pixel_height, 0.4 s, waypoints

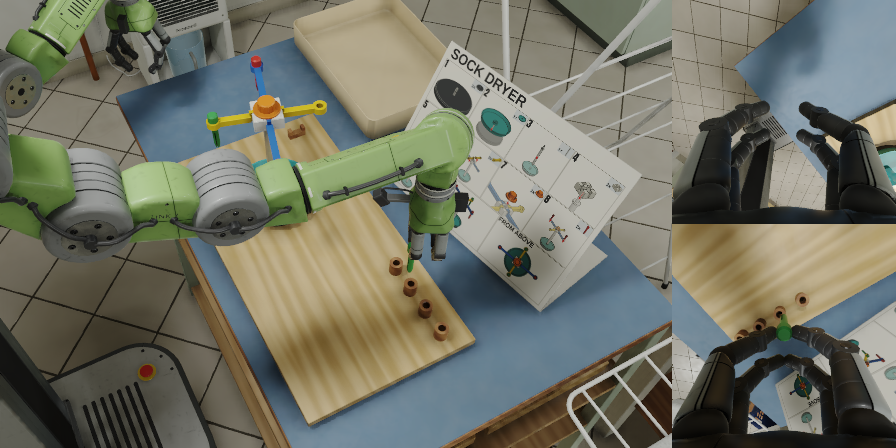R 148 963 681, 0 100 0, 4 0 100, 13, tips 18 -14 146, 18 15 146, -18 7 143, -18 -7 143. L -389 953 1134, 0 100 0, 99 0 -12, 31, tips 19 24 147, 18 -24 147, -18 -24 147, -18 24 147. Base. Camera 1108, 0 80 60, 100 0 0

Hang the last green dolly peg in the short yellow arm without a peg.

R387167236499500500487t500509497i500488495m500497499r500503499 L142059155500500500499t500499500i500500500m500500501r500500501 B500500500
